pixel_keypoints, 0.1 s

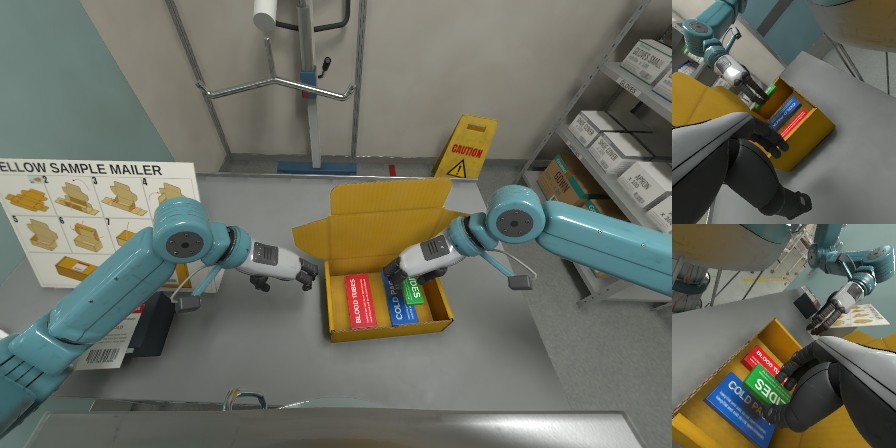R 146 112 521, -1 55 84, -100 8 -6, 30, tips 15 24 124, 21 69 125, 4 69 125. L -97 118 509, -1 55 84, -100 8 -6, 61, tips 15 -8 124, 21 -85 125, 4 -85 125. Base. Head 0 52. Camera 1452, 0 -61 -79

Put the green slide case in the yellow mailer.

R590542509581582506563584508t501508499i500494499m500497499 L437549501426593500471587501t500500500 B500500500
